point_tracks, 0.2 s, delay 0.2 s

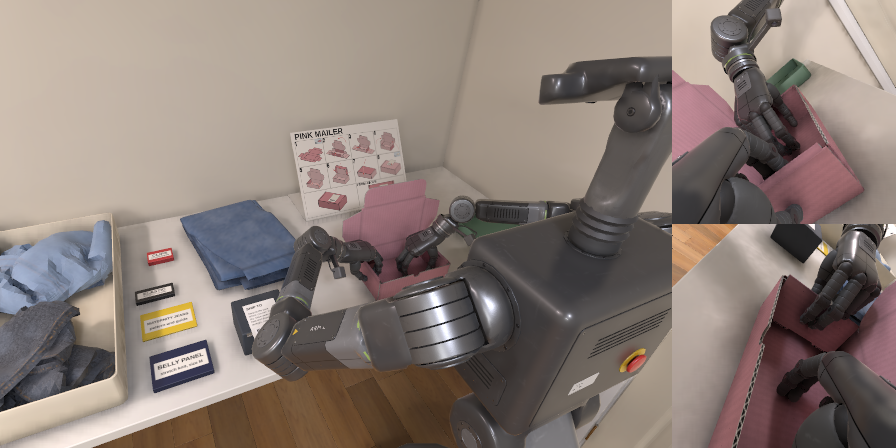R 235 134 1185, -5 81 59, -98 8 -20, 59, tips 15 9 124, 23 82 125, 6 84 125, -10 40 66, -21 39 60. L 93 140 1123, 27 68 68, -87 48 -13, 15, tips 16 -32 123, 23 -62 124, 6 -62 124, -11 -46 59, -22 -42 51. Base. Camera 791, 5 -82 -57
0: (422.7, 236.5, 1.114)
1: (428.0, 267.5, 1.192)
2: (402.6, 270.3, 1.177)
3: (0.015, 0.009, 0.124)
4: (0.023, 0.082, 0.125)
5: (0.006, 0.084, 0.125)
6: (-0.010, 0.040, 0.066)
7: (-0.021, 0.039, 0.060)
10: (358.3, 245.7, 1.041)
11: (363.1, 276.8, 1.120)
12: (373.9, 270.5, 1.125)
13: (0.016, -0.032, 0.123)
14: (0.023, -0.062, 0.124)
15: (0.006, -0.062, 0.124)
16: (-0.011, -0.046, 0.059)
17: (-0.022, -0.042, 0.051)
base: (0.000, 0.000, 0.000)

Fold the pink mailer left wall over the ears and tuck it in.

0: (422.3, 236.4, 1.117)
1: (428.0, 267.3, 1.195)
2: (401.9, 270.1, 1.179)
3: (0.015, 0.009, 0.125)
4: (0.024, 0.086, 0.125)
5: (0.006, 0.086, 0.126)
10: (358.1, 245.8, 1.043)
11: (365.1, 275.4, 1.124)
12: (371.3, 271.8, 1.126)
13: (0.017, -0.047, 0.119)
14: (0.022, -0.058, 0.123)
15: (0.005, -0.058, 0.123)
16: (-0.011, -0.044, 0.058)
17: (-0.021, -0.042, 0.051)
